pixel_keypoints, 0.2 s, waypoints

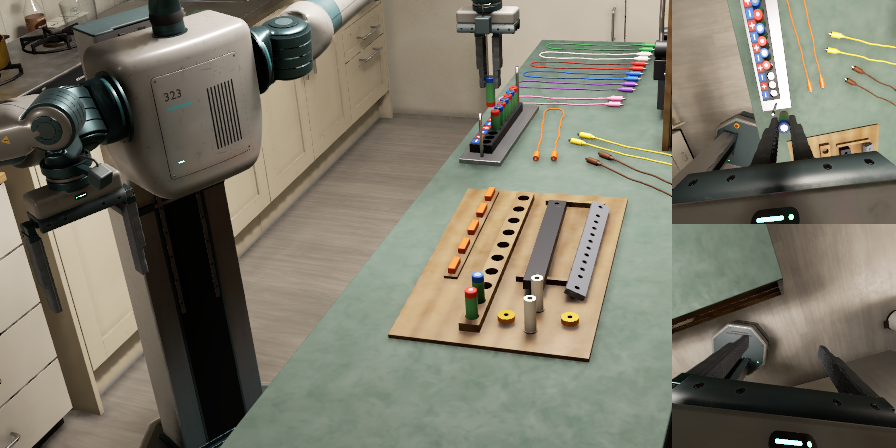R -348 87 1409, 11 88 47, -78 37 -50, 128. L 345 -318 2149, 11 88 46, 90 11 -42, 20. Base. Camera 960, -11 -88 -47

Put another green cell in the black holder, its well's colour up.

R244479500 L650198529657274531648274527 B500500500
